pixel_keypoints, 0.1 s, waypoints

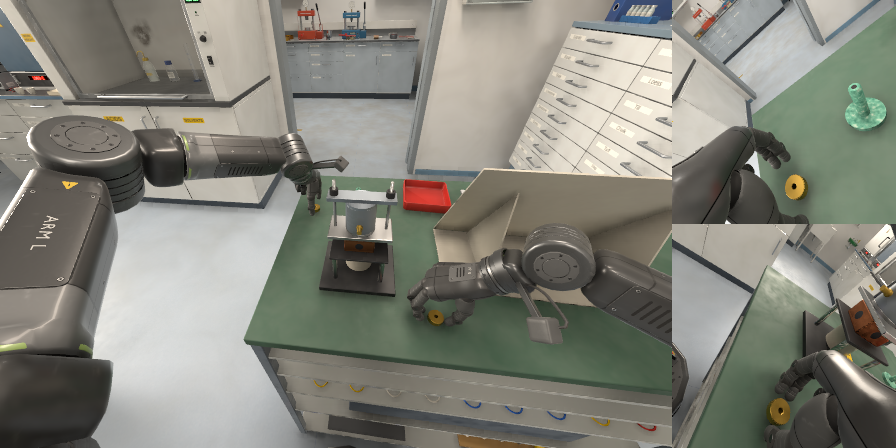R 187 173 472, 2 76 65, -93 -23 29, 35, tips 15 21 124, 24 72 125, 6 72 125, -10 40 66, -21 39 59. L -64 -62 727, 2 75 66, -7 66 -75, 61, tips 15 -8 125, 24 -84 126, 7 -84 126, -10 -40 66, -22 -39 60. Base. Head 18 37. Camera 463, -3 -75 -66

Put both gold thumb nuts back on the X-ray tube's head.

R615578498614644499580627502t500500500i500500500m500501500r500500500l500500500 L474419516476482524479464504t500490500i500510500m500509500r500500500l500500500 B500500500 E498499
